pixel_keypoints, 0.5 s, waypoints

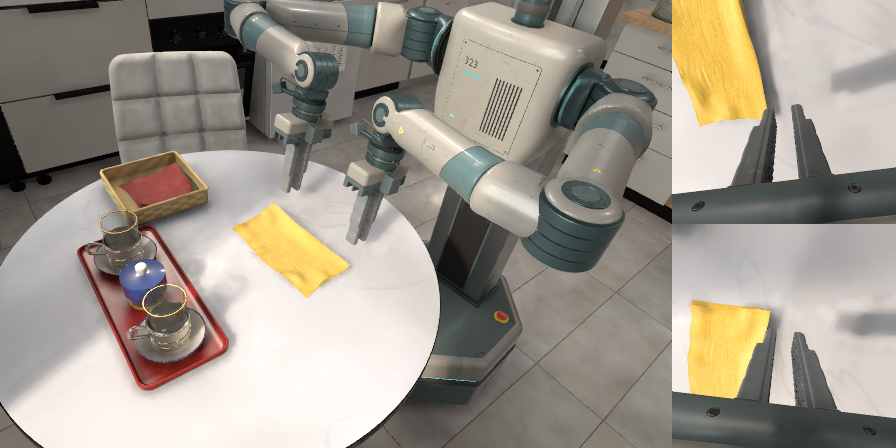R -102 -89 1038, -24 82 52, 68 -24 69, 18. L 43 23 934, -25 82 52, 69 -23 69, 18. Camera 1409, 11 -76 -64

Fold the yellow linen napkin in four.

R464364495448439497461435497 L537435493526508496514516496
